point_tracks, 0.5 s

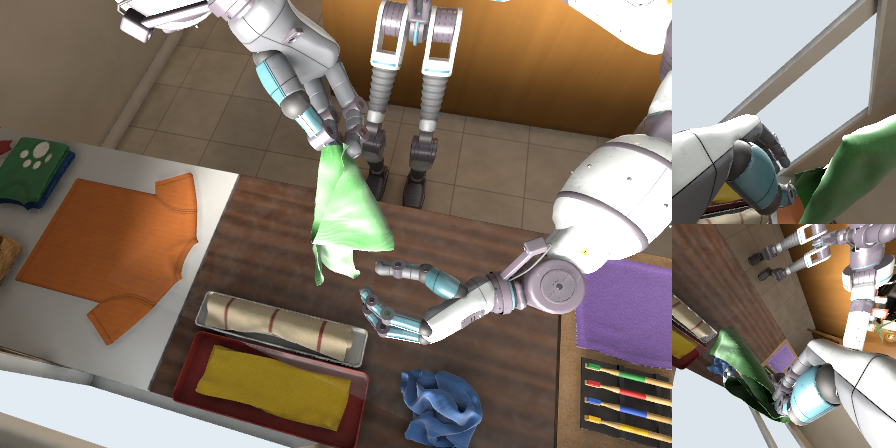R 3 -85 468, 43 90 8, 51 -32 80, 0, tips 22 50 153, 31 65 155, 6 59 153. L 67 93 658, -86 -36 37, 49 -80 36, 28, tips 21 -34 153, 30 -82 154, 6 -82 155. Base. Camera 1812, -7 -45 -89
0: (290.0, 44.8, 0.458)
1: (332.7, 147.6, 0.460)
2: (341.9, 144.5, 0.476)
3: (0.022, 0.050, 0.153)
4: (0.031, 0.065, 0.155)
5: (0.006, 0.059, 0.153)
10: (452.1, 316.4, 0.613)
11: (384.9, 269.8, 0.666)
12: (371.1, 295.7, 0.649)
13: (0.021, -0.034, 0.153)
14: (0.030, -0.082, 0.154)
15: (0.006, -0.082, 0.155)
base: (0.000, 0.000, 0.000)

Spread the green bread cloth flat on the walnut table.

0: (290.1, 44.6, 0.458)
1: (332.8, 147.4, 0.460)
2: (342.2, 144.3, 0.476)
3: (0.025, 0.078, 0.141)
4: (0.029, 0.045, 0.146)
5: (0.007, 0.050, 0.149)
10: (426.7, 309.2, 0.624)
11: (364.3, 261.6, 0.678)
12: (349.0, 287.0, 0.661)
13: (0.022, -0.033, 0.153)
14: (0.030, -0.082, 0.155)
15: (0.006, -0.082, 0.154)
